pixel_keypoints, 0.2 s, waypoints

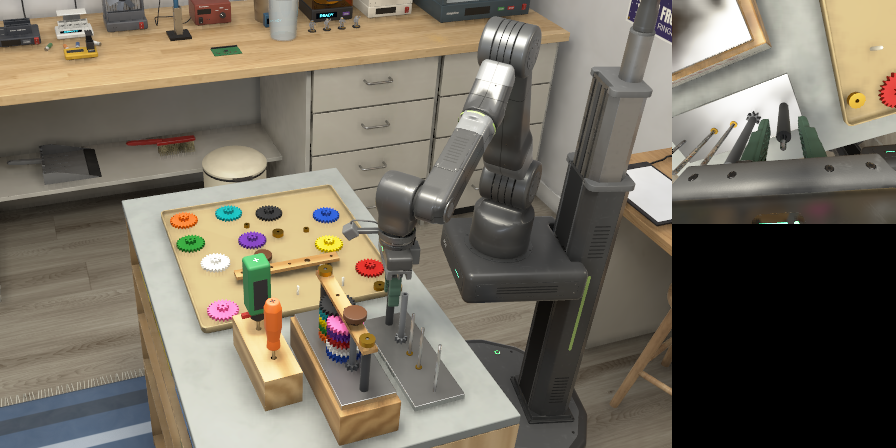R 108 134 1626, -3 84 55, -10 -55 83, 34. Base. Camera 1084, 3 -84 -55

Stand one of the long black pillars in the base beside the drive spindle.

R559524499556613499552588499 B500500500
